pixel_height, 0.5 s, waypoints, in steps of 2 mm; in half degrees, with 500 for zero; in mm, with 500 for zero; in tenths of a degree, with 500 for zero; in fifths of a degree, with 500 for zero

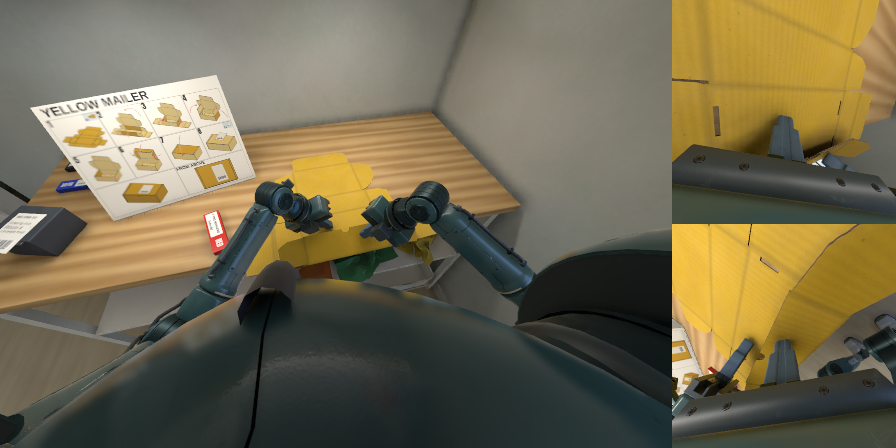R 77 482 329, -42 87 27, 72 50 -47, 0. L -22 507 374, 49 82 28, 85 -53 7, 0. Base. Head -13 54. Camera 1303, 0 80 60, 100 0 0

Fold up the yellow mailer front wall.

R365233407501500502501 L327228391497500502500 B500500500
